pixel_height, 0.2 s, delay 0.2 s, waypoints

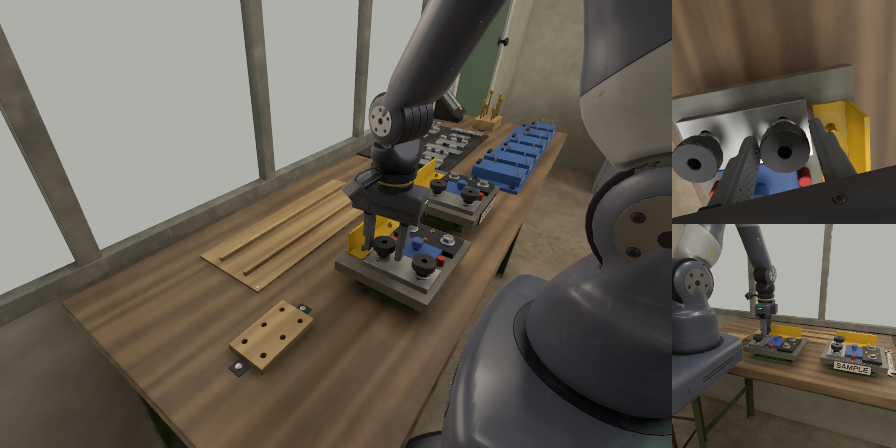R 91 354 477, 0 100 0, -86 0 50, 46. Base. Camera 438, 1 54 84, 100 -2 0

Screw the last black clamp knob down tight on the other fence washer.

R383246084500466500454 B500500500
